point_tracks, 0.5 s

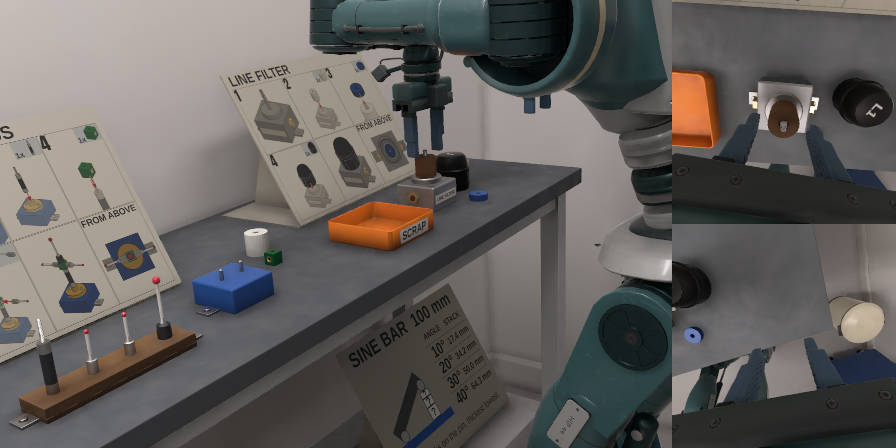R 392 -232 1595, 8 95 30, 69 -27 67, 47. L 161 -139 1477, 8 95 30, 72 -26 64, 56. Base. Camera 428, -8 -95 -30
0: (536.3, 41.0, 1.559)
1: (527.4, 106.7, 1.572)
2: (545.5, 100.8, 1.618)
10: (421.0, 79.3, 1.442)
11: (437.6, 142.0, 1.501)
12: (410.2, 150.4, 1.453)
base: (0.000, 0.000, 0.000)

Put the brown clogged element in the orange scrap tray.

0: (536.3, 41.1, 1.559)
1: (527.4, 106.8, 1.572)
2: (545.5, 100.9, 1.618)
10: (421.7, 95.9, 1.450)
11: (438.1, 157.6, 1.509)
12: (410.9, 166.4, 1.461)
